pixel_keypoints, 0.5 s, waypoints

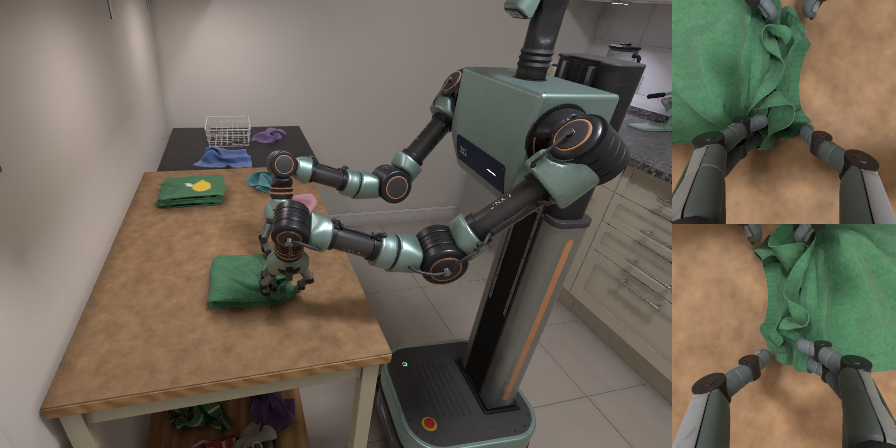R -142 78 1044, -1 98 17, -98 2 -19, 32, tips 0 -23 146, 12 21 147, -12 31 146. L -117 151 920, -14 64 76, 98 -2 19, 38, tips 0 27 146, 12 -25 148, -12 -31 147. Base. Camera 632, 5 -86 -50

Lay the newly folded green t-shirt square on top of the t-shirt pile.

R448475508463542505436544502t500487500i500513500m500505500 L456554499471595504437597500t500509499i500487499m500492500 B500500500
